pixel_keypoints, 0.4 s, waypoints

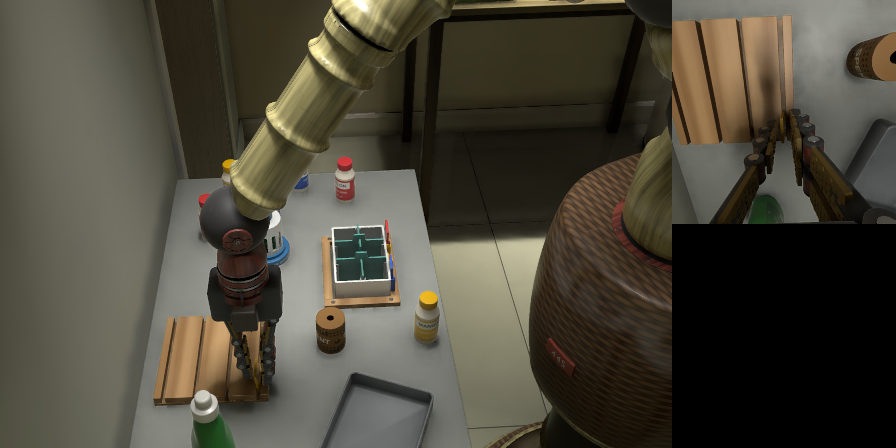R -113 202 1082, 2 75 66, 100 -4 1, 15. Base. Camera 914, -2 -75 -66

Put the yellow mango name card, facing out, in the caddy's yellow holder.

R412625500413710500428708500 B500500500
